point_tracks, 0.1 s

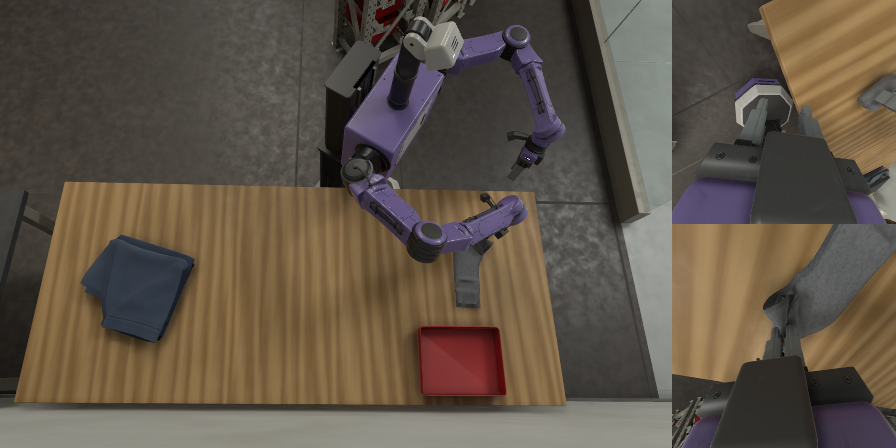R 503 38 1513, -13 38 92, -80 50 -32, 8. L 637 -185 1566, -22 58 79, -49 63 -60, 45. Base. Camera 2274, 4 -33 -94
0: (496.7, 220.7, 1.403)
1: (483.4, 231.9, 1.517)
2: (477.7, 236.1, 1.508)
10: (532.2, 147.3, 1.471)
11: (510.8, 176.4, 1.546)
12: (515.3, 166.2, 1.585)
base: (0.000, 0.000, 0.000)

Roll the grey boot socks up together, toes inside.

0: (490.1, 225.8, 1.390)
1: (481.7, 233.0, 1.507)
2: (476.4, 237.4, 1.504)
10: (532.2, 147.4, 1.471)
11: (510.7, 176.5, 1.546)
12: (515.3, 166.2, 1.585)
